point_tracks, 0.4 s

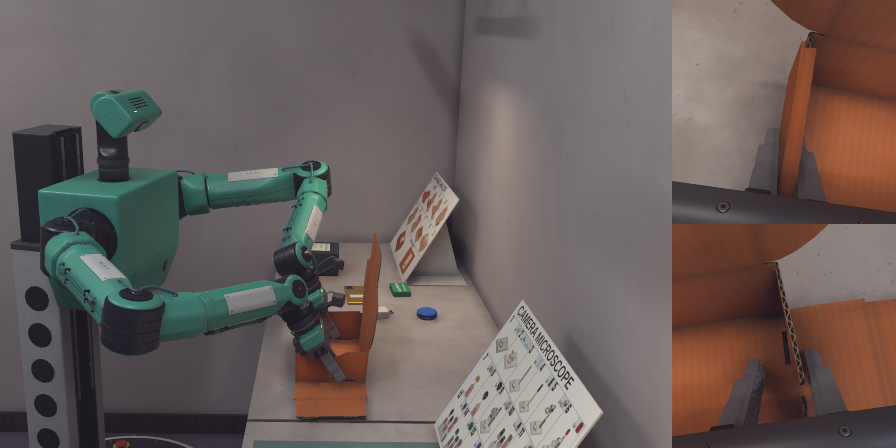R 6 316 1643, 53 82 22, 4 23 -97, 35. L -5 261 1854, 47 85 23, 2 25 -97, 9. Base. Camera 757, 2 -97 -26
0: (307.4, 326.4, 1.617)
1: (337.0, 365.3, 1.670)
2: (338.2, 376.1, 1.616)
10: (309.2, 289.8, 1.826)
11: (333.2, 333.2, 1.840)
12: (333.0, 328.5, 1.868)
base: (0.000, 0.000, 0.000)

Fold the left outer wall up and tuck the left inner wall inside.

0: (307.4, 326.8, 1.617)
1: (337.0, 365.7, 1.670)
2: (338.2, 376.4, 1.616)
10: (308.5, 290.9, 1.827)
11: (332.5, 334.3, 1.841)
12: (332.3, 329.7, 1.868)
